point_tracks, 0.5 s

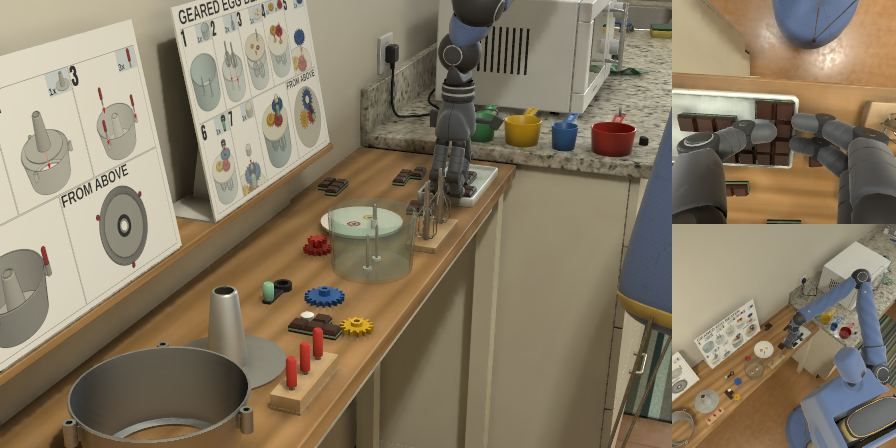R 221 -60 1845, 0 93 36, -38 34 -86, 15, tips 0 -20 159, 15 18 160, -15 18 160. Base. Camera 638, 0 -93 -36
0: (455.6, 128.7, 1.801)
1: (455.5, 187.8, 1.860)
2: (450.3, 193.7, 1.830)
3: (0.000, -0.020, 0.159)
4: (0.015, 0.018, 0.160)
5: (-0.015, 0.018, 0.160)
base: (0.000, 0.000, 0.000)

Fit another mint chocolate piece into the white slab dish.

0: (455.5, 128.6, 1.801)
1: (456.0, 187.1, 1.863)
2: (449.8, 194.1, 1.827)
3: (0.000, -0.023, 0.159)
4: (0.015, 0.022, 0.160)
5: (-0.015, 0.022, 0.160)
